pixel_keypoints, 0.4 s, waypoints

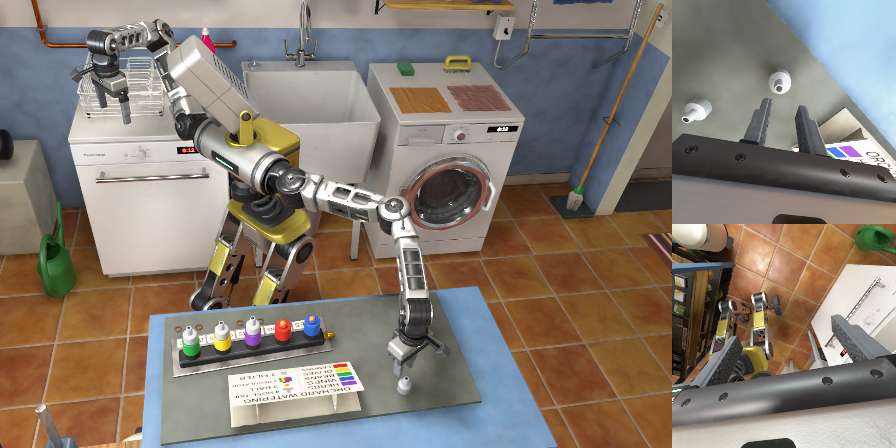R -644 -327 1682, -8 76 65, -75 -47 46, 110. L 172 362 1463, -8 76 65, -75 38 -54, 31. Base. Camera 1316, 8 -76 -65

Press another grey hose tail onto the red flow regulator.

R272275500293344500267319500 L578674505563726504577711504 B500500500
